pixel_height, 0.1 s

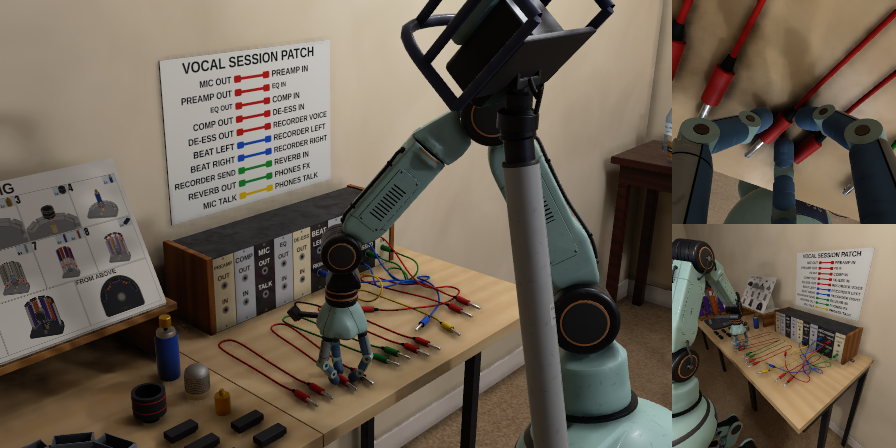R 9 765 1316, 1 100 1, 69 -1 72, 23, tips 0 -19 147, 17 10 147, -17 10 147. Base. Camera 782, 0 33 94, 100 0 0

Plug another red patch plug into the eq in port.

R341375011500500500499t500500500i500500500m500500500
